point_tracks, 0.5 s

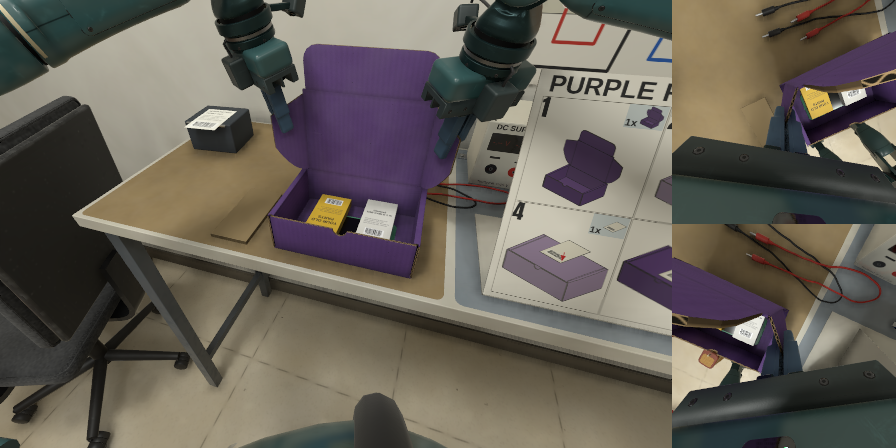R 158 -109 430, -8 56 82, 94 -24 25, 2. L -84 -162 479, 20 62 76, 58 55 -60, 2. Base. Head 7 41. Camera 365, 0 -75 -66
0: (486.2, 62.5, 0.332)
1: (438.6, 148.0, 0.428)
2: (451.7, 145.2, 0.433)
10: (251.3, 39.8, 0.388)
11: (285.9, 123.7, 0.472)
12: (279.3, 118.8, 0.486)
base: (0.000, 0.000, 0.000)
head: (0.119, 0.720)

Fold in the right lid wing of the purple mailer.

0: (456.6, 83.3, 0.318)
1: (423.6, 155.8, 0.426)
2: (438.1, 156.7, 0.424)
10: (257.0, 60.7, 0.362)
11: (292.5, 134.4, 0.463)
12: (281.5, 131.7, 0.470)
